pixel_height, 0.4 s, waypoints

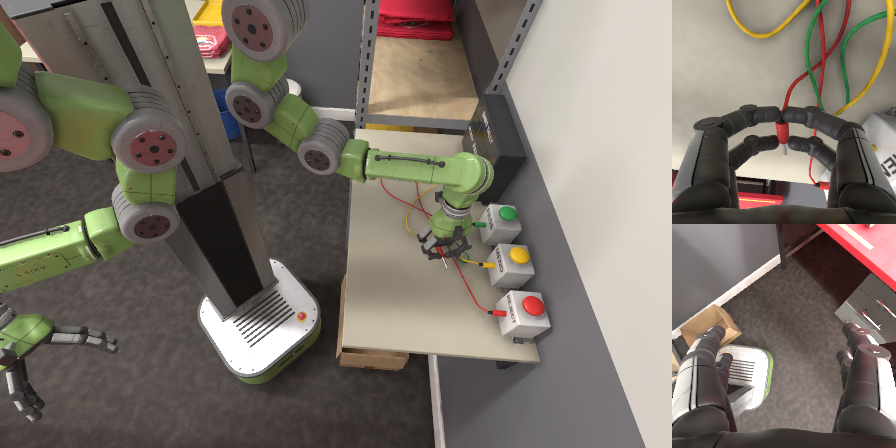R -480 687 125, 49 79 -35, -65 7 -76, 126, tips 18 -74 147, 18 74 147, -18 74 147, -18 -74 147. L 280 731 427, 2 99 -15, 99 -1 12, 0, tips 19 5 129, 18 -11 129, -18 -13 130, -18 12 130. Base. Camera 776, 2 82 57, 100 -2 0

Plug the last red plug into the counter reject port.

R073374089500500500500 L442213062496463493500t500484487i500526482m500527479r500473480 B500500500
